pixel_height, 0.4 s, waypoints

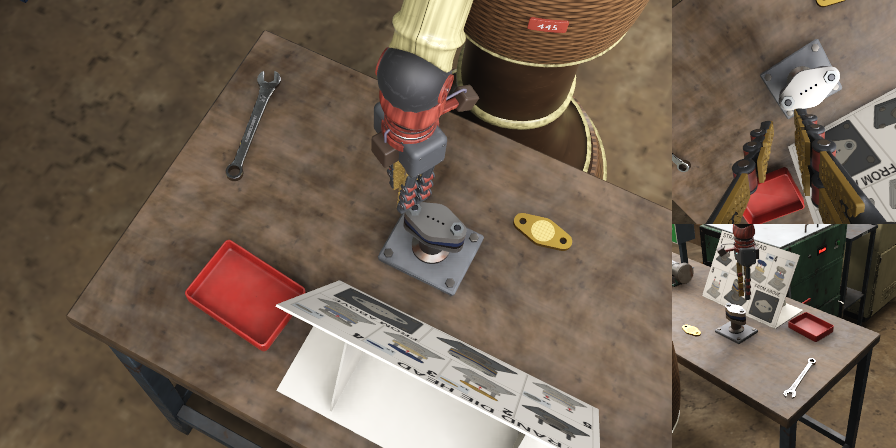R 68 1168 591, 0 100 0, 54 0 -84, 24. Camera 1356, -2 91 42, 100 2 0

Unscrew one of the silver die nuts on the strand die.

R415198143500552500505
